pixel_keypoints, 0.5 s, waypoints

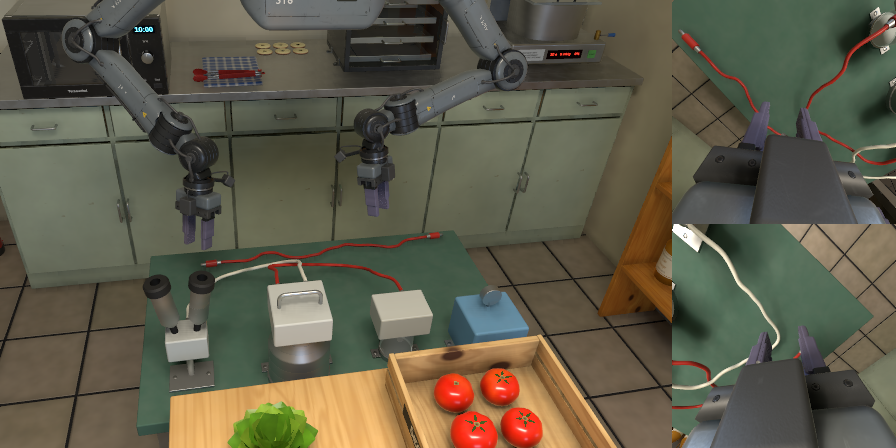R -323 39 1355, -9 93 36, -88 -25 41, 40. L 105 -41 1437, 10 91 40, -54 39 -74, 40. Base. Camera 966, 5 -82 -57

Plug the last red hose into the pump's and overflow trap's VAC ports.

R379449547375523546366505557 L575415569582482577580464578 B500500500
